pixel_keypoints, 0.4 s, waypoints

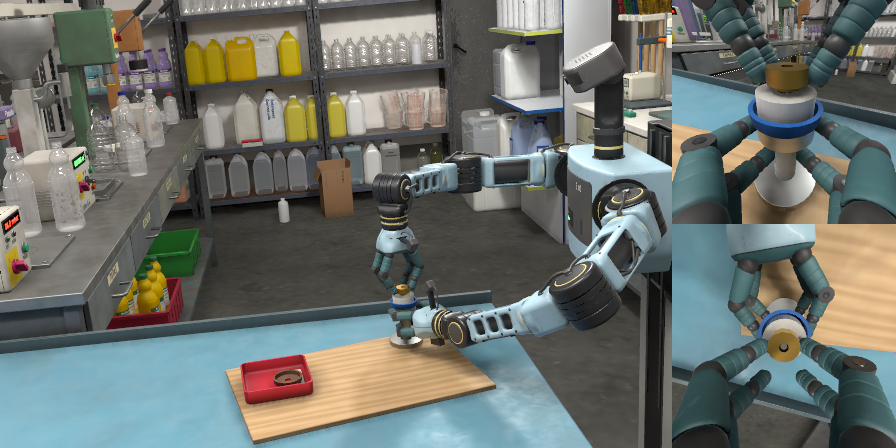R 140 134 1794, 9 96 27, -91 19 -37, 27, tips 18 -22 131, 19 21 131, -19 20 131, -19 -21 131. L 155 207 1793, -50 -1 87, 85 -21 49, 45, tips 19 32 130, 19 -29 131, -19 -15 131, -19 19 130. Base. Camera 771, -8 -96 -27

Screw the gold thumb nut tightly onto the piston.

R556513499565586500555592498t500505499i500493498m500494499r500506499 L600646500576632498559641502t500475493i500538483m500535478r500464480 B500500500
